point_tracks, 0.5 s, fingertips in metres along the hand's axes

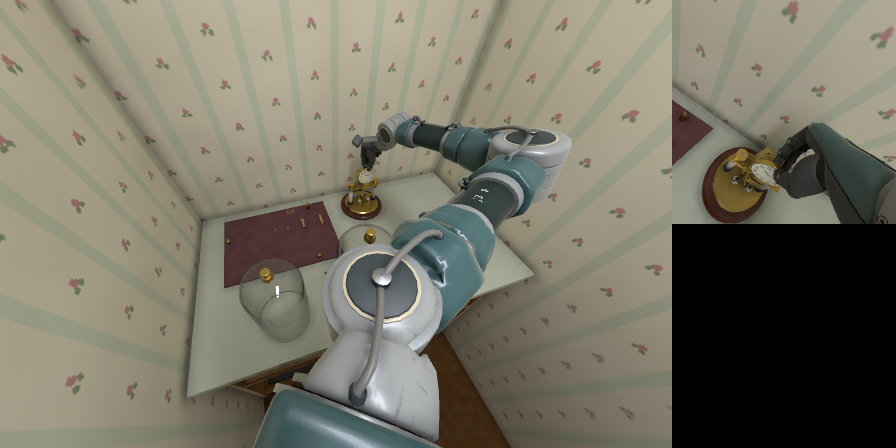R 116 -209 814, 2 61 79, -31 -75 59, 1, tips 15 38 124, 23 54 125, 6 53 125, -10 42 56, -22 42 51. Base. Head -73 49. Camera 698, 0 -66 -75
0: (370.5, 134.8, 0.719)
1: (368.0, 167.1, 0.807)
2: (365.7, 163.6, 0.820)
3 thumb: (0.015, 0.038, 0.124)
4 index: (0.023, 0.054, 0.125)
5 middle: (0.006, 0.053, 0.125)
6 ring: (-0.010, 0.042, 0.056)
7 little: (-0.022, 0.042, 0.051)
base: (0.000, 0.000, 0.000)
head: (-1.266, 0.850)

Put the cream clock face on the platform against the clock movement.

0: (370.1, 138.5, 0.728)
1: (367.6, 169.9, 0.817)
2: (365.4, 166.6, 0.829)
3 thumb: (0.017, 0.057, 0.116)
4 index: (0.022, 0.045, 0.122)
5 middle: (0.005, 0.044, 0.120)
6 ring: (-0.010, 0.043, 0.056)
7 little: (-0.021, 0.041, 0.052)
